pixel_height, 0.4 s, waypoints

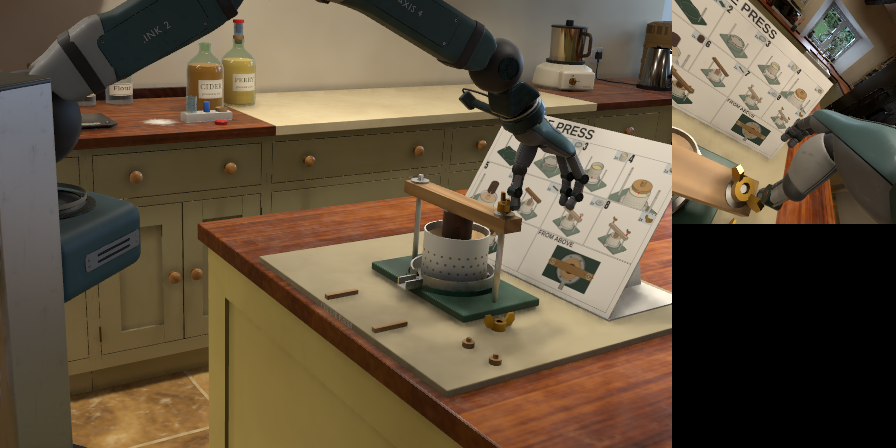R 331 328 1203, 0 100 0, 95 0 33, 75, tips 14 1 124, 21 91 125, 4 92 126. Base. Camera 530, 1 30 95, 100 -4 0

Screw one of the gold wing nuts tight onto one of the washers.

R516196201500498500502t500497500i500500501m499500500
